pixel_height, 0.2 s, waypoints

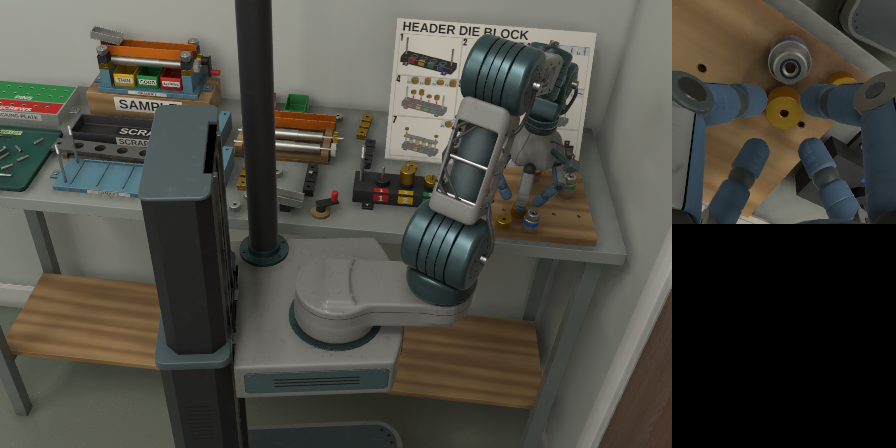R 395 898 1142, 0 100 0, -95 0 31, 40, tips 0 -30 158, 29 0 158, 0 29 157, -29 0 157. Base. Camera 963, 2 65 76, 100 -3 0

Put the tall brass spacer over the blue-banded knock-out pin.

R520202046500500500490t500505500i495500500m500495500r504500500 B500500500
